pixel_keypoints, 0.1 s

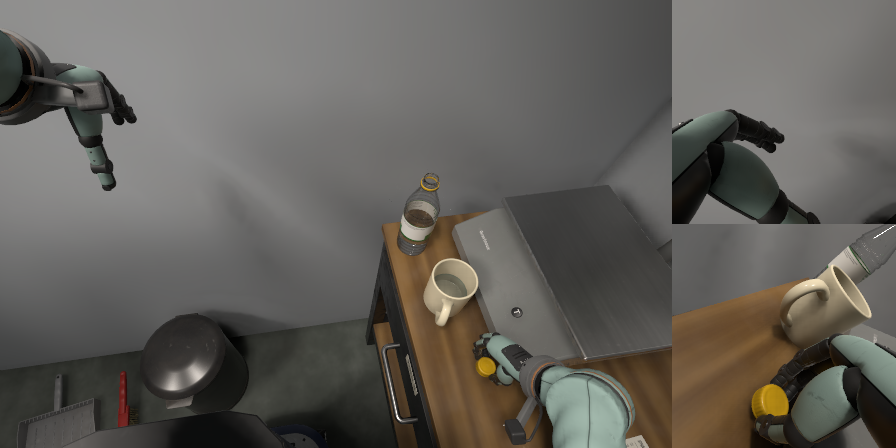R 259 242 630, 0 56 83, -30 -79 54, 24, tips 12 20 104, 18 57 105, 4 56 105. L -235 -84 394, 0 57 82, 14 82 -56, 81, tips 13 10 103, 18 -89 104, 3 -90 105. Camera 681, 0 -56 -83

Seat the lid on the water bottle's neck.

R685662451660709465649684453t503527491i499483494m500490496 L208217500272434501290337500
